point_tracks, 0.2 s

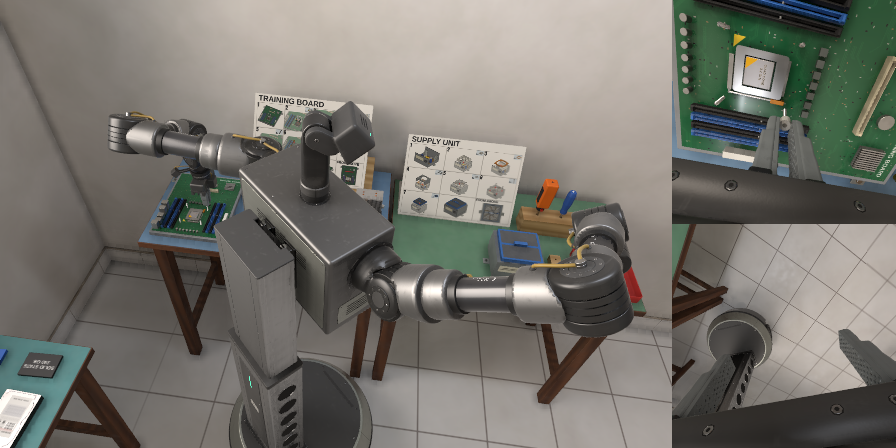R 523 199 1106, -5 69 73, 62 59 -52, 110. L -458 -84 1724, -4 69 72, 13 -71 69, 11. Base. Camera 2129, 4 -69 -73
0: (587.7, 278.8, 1.019)
1: (541.4, 291.6, 1.140)
2: (590.8, 330.9, 1.072)
10: (200.5, 173.6, 1.637)
11: (207.2, 196.5, 1.735)
12: (204.4, 202.4, 1.713)
base: (0.000, 0.000, 0.000)

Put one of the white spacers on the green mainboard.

0: (587.8, 278.9, 1.019)
1: (541.5, 291.7, 1.140)
2: (590.8, 330.9, 1.072)
10: (200.7, 174.5, 1.640)
11: (207.2, 197.6, 1.737)
12: (204.7, 202.9, 1.717)
